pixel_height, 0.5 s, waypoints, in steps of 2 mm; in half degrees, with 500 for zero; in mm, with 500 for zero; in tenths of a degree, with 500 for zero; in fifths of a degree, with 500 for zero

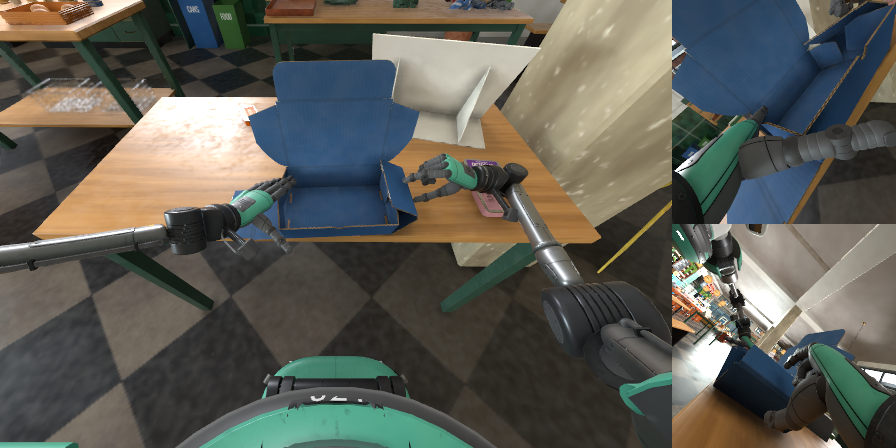R 187 389 380, -85 53 4, -53 -84 -7, 48, tips 15 4 125, 15 90 126, 6 44 75, -10 40 67, -21 39 60. L -153 453 334, 14 95 27, -45 30 -84, 96, tips 119 6 45, 22 -150 88, 4 -159 96, -22 -143 99, -40 -121 88. Base. Head 0 46. Camera 1263, 0 81 58, 100 0 0

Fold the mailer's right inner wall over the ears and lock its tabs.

R413189437500500500499t500500500i500500500m500500500r500500500l500500500 L276224397499500500500t500500500i500501501m500501501r499500500l500500500 B500500500
